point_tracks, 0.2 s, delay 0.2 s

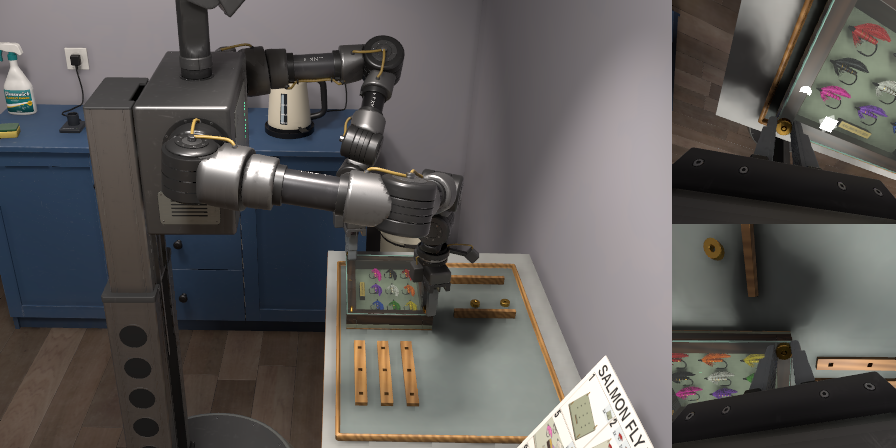R 203 181 1680, -1 88 48, 23 47 -85, 21. L 37 68 1879, -2 88 48, 18 47 -86, 20. Base. Camera 1850, 1 -88 -48
0: (431.4, 258.9, 1.622)
1: (424.6, 300.3, 1.697)
2: (430.7, 310.7, 1.663)
10: (351.5, 207.3, 1.822)
11: (351.6, 254.8, 1.862)
12: (348.4, 246.5, 1.897)
base: (0.000, 0.000, 0.000)

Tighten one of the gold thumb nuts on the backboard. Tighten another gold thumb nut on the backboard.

0: (431.1, 259.0, 1.622)
1: (423.1, 298.6, 1.703)
2: (431.6, 312.8, 1.656)
10: (351.2, 207.2, 1.823)
11: (351.9, 256.3, 1.856)
12: (347.6, 244.9, 1.904)
